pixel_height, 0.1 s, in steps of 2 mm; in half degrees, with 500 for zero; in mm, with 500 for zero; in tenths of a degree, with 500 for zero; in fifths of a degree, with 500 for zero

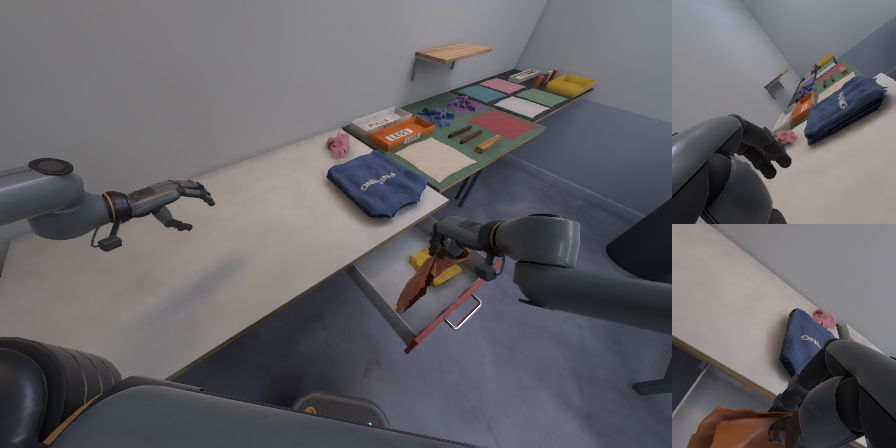R 241 456 313, -5 99 9, -45 -11 89, 0, tips 15 38 124, 24 51 125, 6 51 126, -13 47 121. L -351 416 403, 27 90 33, -56 43 -71, 64, tips 17 -7 123, 27 -87 125, 6 -87 124, -16 -87 121. Base. Head 9 49. Camera 1437, 0 75 66, 100 0 0

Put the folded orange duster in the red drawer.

R437255483500500500500t507540479i498475487m500486492r499500500 L196212510500500500499t500500500i500500500m500500500r500501500 B500500500
